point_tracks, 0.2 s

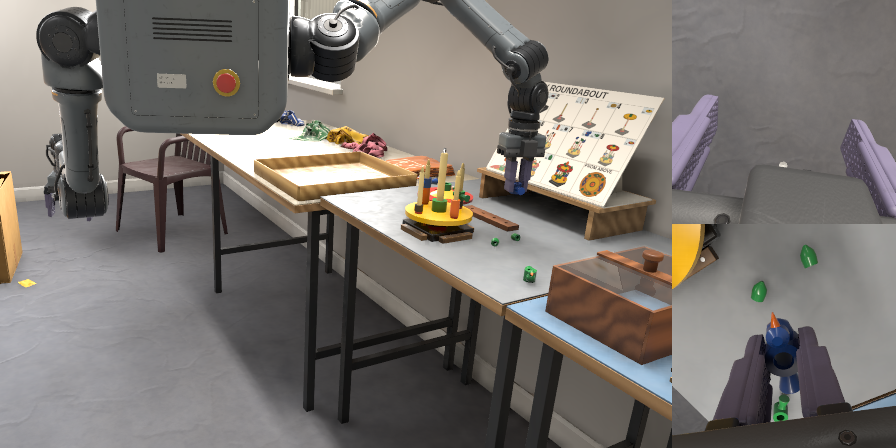R 422 -89 1390, -3 95 32, 99 -2 17, 23. L -755 -31 1689, -16 85 51, 99 12 12, 94. Base. Camera 1300, 4 -95 -32
0: (521.9, 134.0, 1.352)
1: (506.4, 185.0, 1.387)
2: (523.6, 184.8, 1.394)
10: (67.0, 174.8, 1.629)
11: (90.5, 214.7, 1.696)
12: (48.8, 209.8, 1.682)
base: (0.000, 0.000, 0.000)

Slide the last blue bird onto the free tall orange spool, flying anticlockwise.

0: (518.8, 125.7, 1.348)
1: (507.2, 176.8, 1.387)
2: (516.0, 177.2, 1.387)
10: (67.0, 174.8, 1.629)
11: (90.5, 214.7, 1.696)
12: (48.9, 209.8, 1.682)
